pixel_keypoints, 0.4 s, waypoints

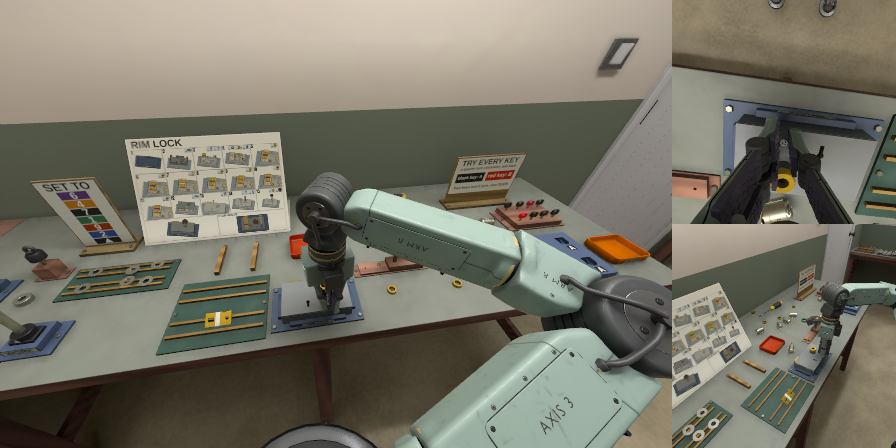R -15 162 502, 0 79 62, -96 18 -23, 8. Base. Camera 491, 0 -79 -61

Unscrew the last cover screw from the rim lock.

R493552508495606516492618497 B500500500
